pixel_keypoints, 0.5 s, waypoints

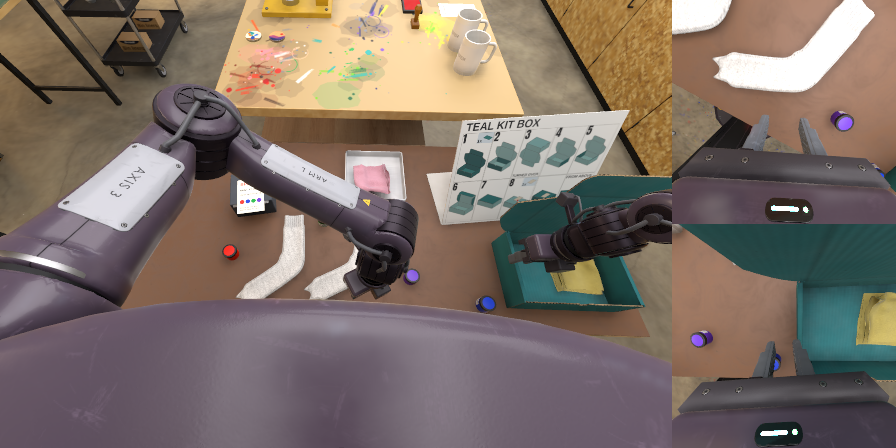R 430 81 634, -7 32 94, 100 2 7, 24. L 74 141 642, 1 39 92, 89 -42 17, 43. Base. Camera 741, 0 -45 -89

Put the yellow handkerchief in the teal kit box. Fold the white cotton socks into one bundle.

R727531501 L536571501 B501613499
